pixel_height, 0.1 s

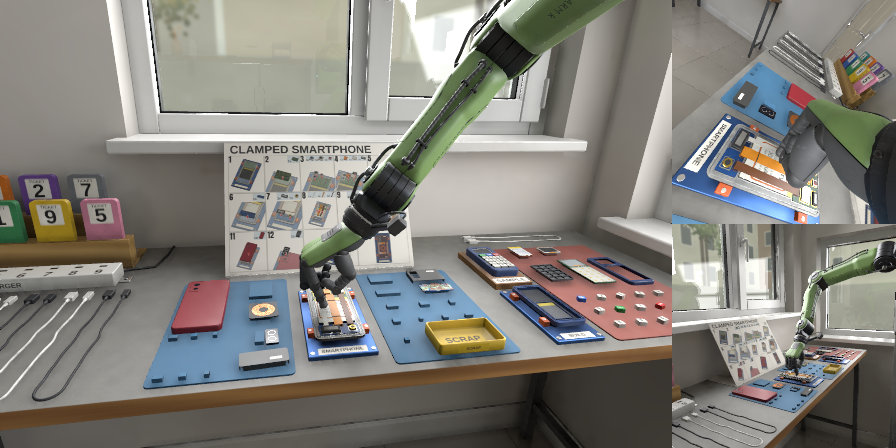R -15 339 588, 0 100 0, -100 0 -7, 0, tips 21 44 80, 17 46 124, 6 43 74, -10 40 66. Base. Camera 375, 1 32 95, 100 -2 0

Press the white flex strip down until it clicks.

R324301035500500500500t500500500i499502501m500500500r500499501 B500500500
